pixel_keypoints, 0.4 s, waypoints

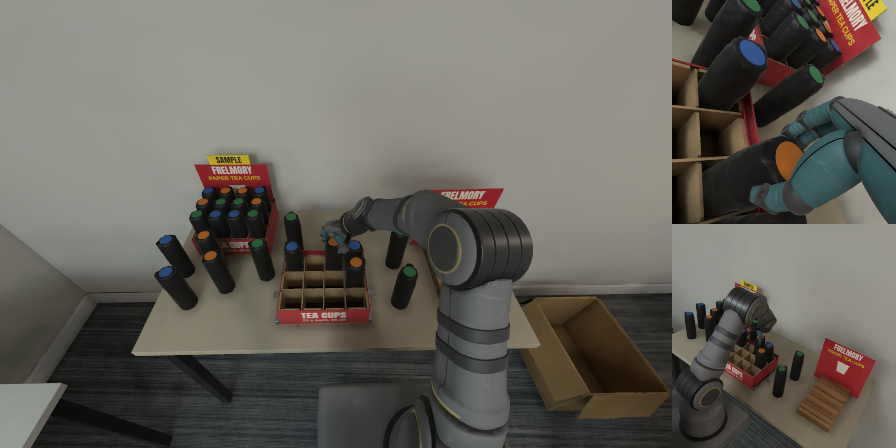R -7 63 793, 1 70 72, -72 -49 49, 37, tips 13 14 105, 18 64 105, 3 64 106. Base. Camera 1541, 0 -70 -71

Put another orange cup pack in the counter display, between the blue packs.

R496494517505546513489527518t500499500i500501500m500501500 B500500500
